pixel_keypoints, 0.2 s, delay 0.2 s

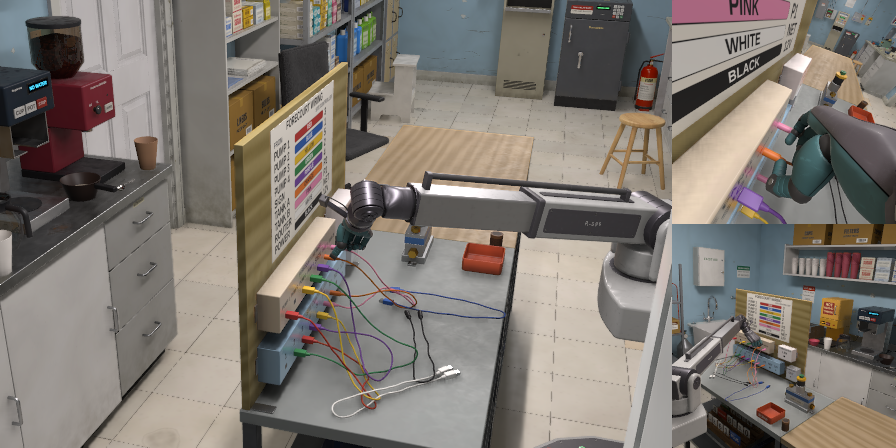R 0 72 1909, -40 83 40, 24 -33 91, 10, tips 18 27 104, 17 68 106, 7 36 87, -9 32 78, -18 32 70. Base. Camera 1028, 2 -92 -40

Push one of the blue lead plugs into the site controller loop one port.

R538457530516521531518516527t500500500i500500500m500500500r500499499l500500500 B500500500
